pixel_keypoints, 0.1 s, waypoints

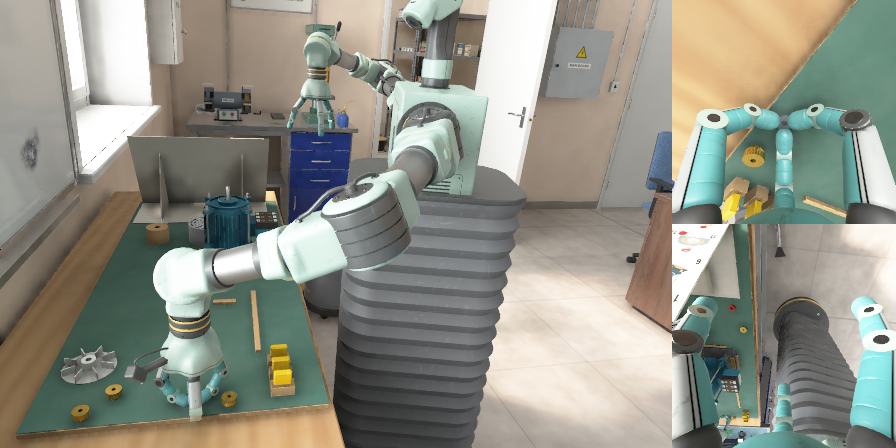R -69 -309 1513, -6 93 36, 97 14 -19, 142, tips 0 -81 147, 71 41 147, -71 41 146. L -229 296 765, -6 93 36, -98 -13 15, 12, tips 0 14 133, 12 -7 133, -12 -7 133. Base. Camera 576, 6 -93 -36

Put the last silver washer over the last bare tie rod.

R480297499455351499501358501t500500500i500500500m500500499 L354664492353756491364759494t500496498i494503496m505503496 B500500501
